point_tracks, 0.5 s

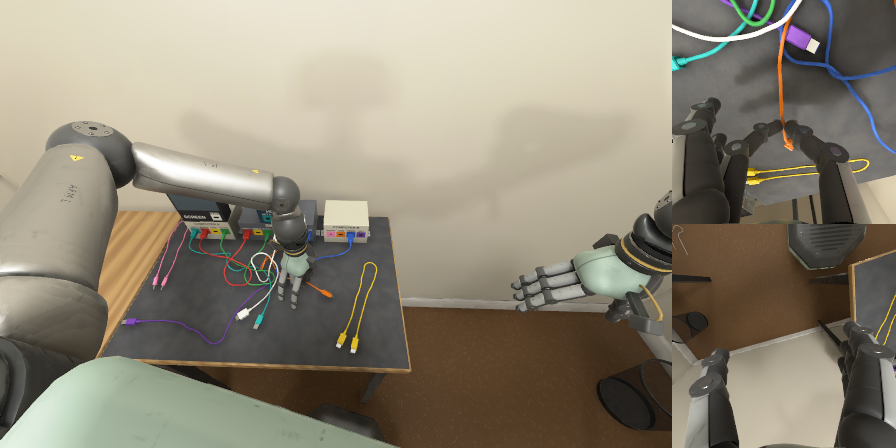R 414 144 454, 0 67 75, -97 -19 17, 126, tips 0 -75 145, 23 74 147, 0 74 147, -23 74 147. L -89 161 729, 6 69 72, 54 -63 56, 0, tips 0 9 146, 23 -77 145, 0 -8 148, -23 -78 145. Base. Camera 711, 0 -67 -75
0: (622.4, 267.7, 0.364)
1: (612.9, 313.8, 0.441)
2: (521.3, 293.9, 0.466)
3: (0.000, -0.075, 0.145)
4: (0.023, 0.074, 0.147)
5: (0.000, 0.074, 0.147)
6: (-0.023, 0.074, 0.147)
10: (296.9, 253.7, 0.642)
11: (306.0, 276.3, 0.734)
12: (301.8, 281.5, 0.723)
13: (0.000, 0.009, 0.146)
14: (0.023, -0.077, 0.145)
15: (0.000, -0.008, 0.148)
16: (-0.023, -0.078, 0.145)
base: (0.000, 0.000, 0.000)

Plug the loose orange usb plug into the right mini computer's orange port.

0: (622.3, 267.5, 0.365)
1: (612.7, 313.6, 0.442)
2: (521.2, 293.7, 0.467)
10: (297.1, 258.5, 0.658)
11: (306.2, 280.0, 0.750)
12: (302.0, 285.1, 0.739)
13: (0.000, -0.003, 0.141)
15: (0.000, 0.009, 0.140)
